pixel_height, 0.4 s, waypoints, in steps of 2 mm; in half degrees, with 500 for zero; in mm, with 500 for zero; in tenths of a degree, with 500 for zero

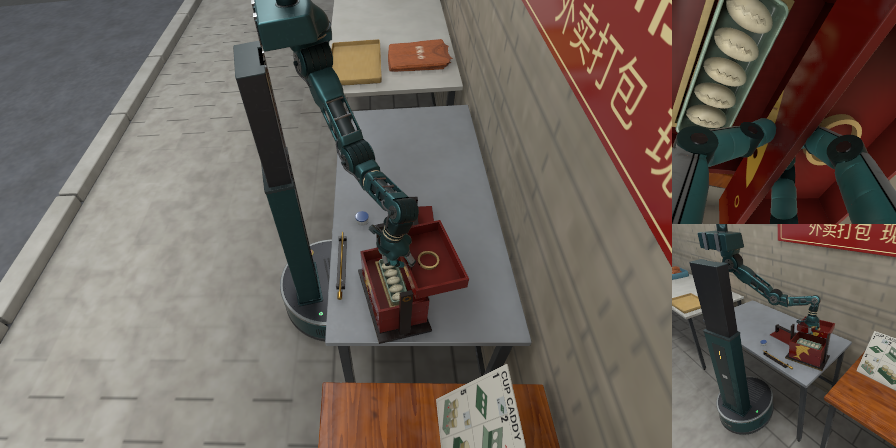R 114 1102 781, 35 93 7, 92 -36 18, 2, tips 0 -16 151, 5 3 152, -5 3 152. Base. Camera 2121, -7 75 65, 100 10 0

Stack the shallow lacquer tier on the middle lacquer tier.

R385266505501500500541t500531479i462478460m536479462 B500500500
